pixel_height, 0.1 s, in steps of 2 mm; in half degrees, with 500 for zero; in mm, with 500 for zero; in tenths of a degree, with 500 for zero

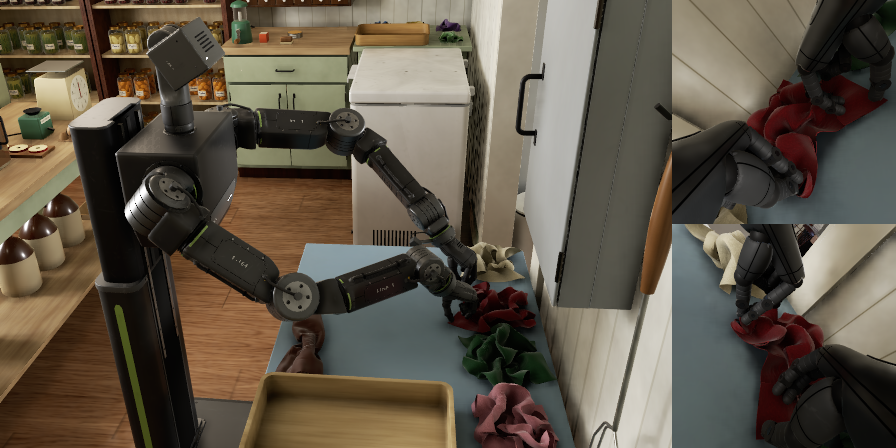R 256 899 1222, 5 100 2, 92 -5 39, 24, tips 12 21 104, 20 57 105, 5 57 105, -8 34 55, -18 33 50. L 280 889 1331, 5 100 -3, -85 6 52, 0, tips 13 -38 104, 21 -42 106, 4 -42 105, -8 -34 52, -18 -33 47. Base. Camera 1675, -1 47 88, 100 3 0

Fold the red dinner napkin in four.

R458315388500500500501t500500500i500500501m500501500r500500500l500500500 L460284393500500500501t500497499i499502500m500501500l500500500
